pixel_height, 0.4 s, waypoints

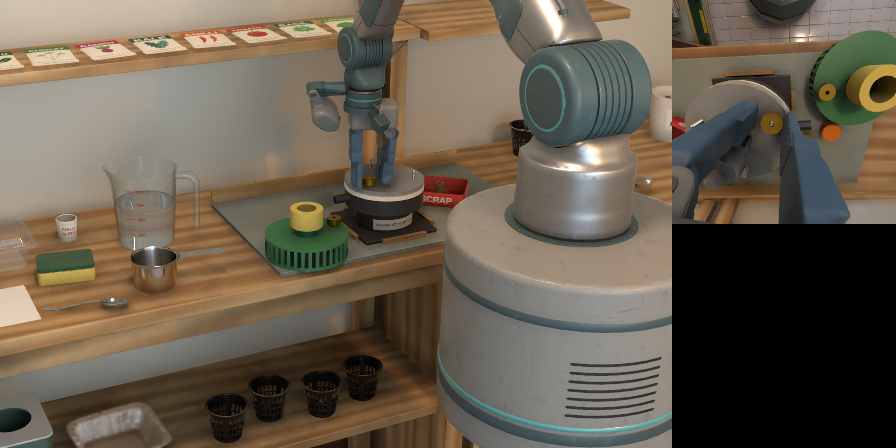R 57 750 1886, 0 100 0, -99 0 -12, 33. Base. Camera 867, 1 41 91, 100 -2 0

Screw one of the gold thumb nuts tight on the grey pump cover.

R361179117500498500485 B500500500
